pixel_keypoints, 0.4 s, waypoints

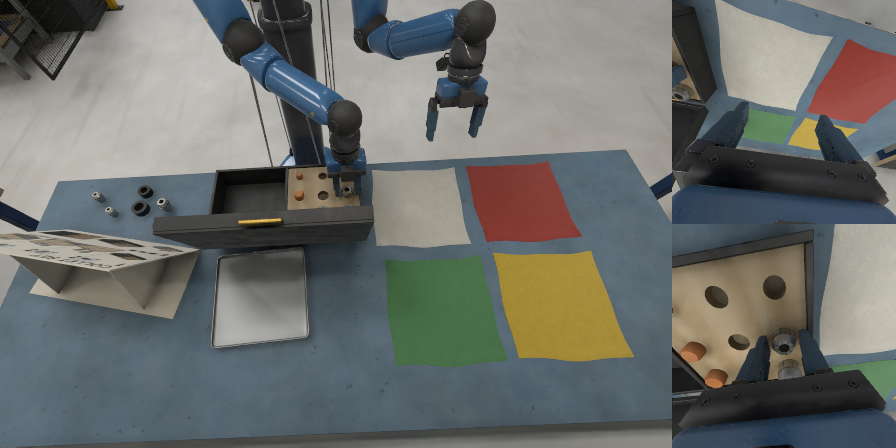R 30 -93 827, 5 58 81, 100 -9 0, 42. L 280 -221 737, 6 73 68, 100 -9 0, 94. Base. Camera 788, -4 -46 -89

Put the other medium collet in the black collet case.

R495379449485436455511432455 L624285500
